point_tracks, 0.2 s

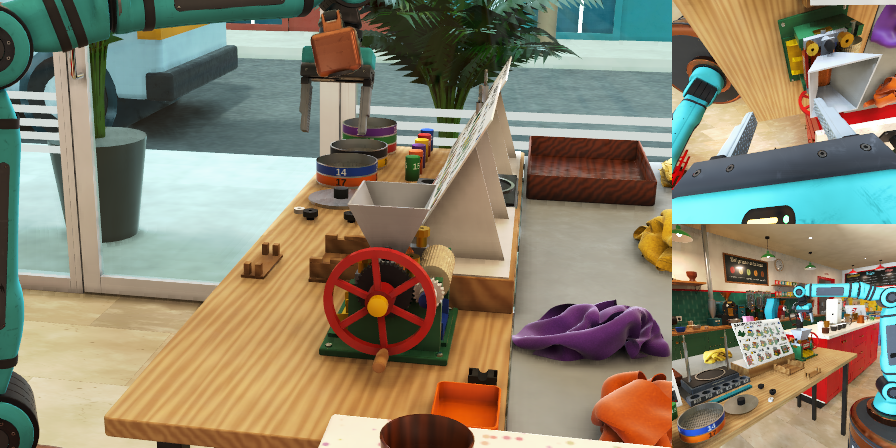R -4 -155 1575, -8 99 -7, 98 7 -18, 80. Base. Camera 1414, 1 -96 -30
0: (338.7, 49.4, 1.583)
1: (301.5, 122.8, 1.584)
2: (364.1, 125.9, 1.566)
base: (0.000, 0.000, 0.000)

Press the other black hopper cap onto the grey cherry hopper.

done
